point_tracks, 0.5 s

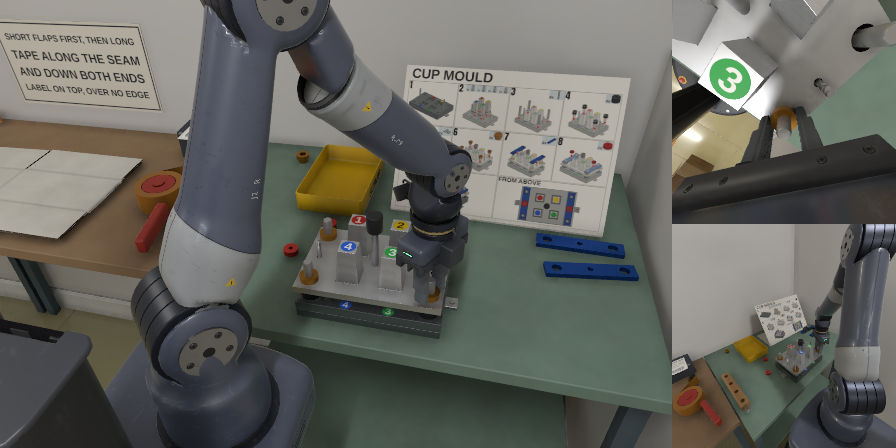R 147 102 838, 6 80 60, 73 -44 53, 31. Base. Camera 681, -5 -79 -61
0: (432.8, 227.4, 0.766)
1: (418.5, 296.7, 0.824)
2: (439.0, 280.2, 0.851)
base: (0.000, 0.000, 0.000)

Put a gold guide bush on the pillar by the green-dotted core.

0: (431.7, 236.9, 0.776)
1: (423.7, 299.7, 0.842)
2: (431.8, 293.2, 0.852)
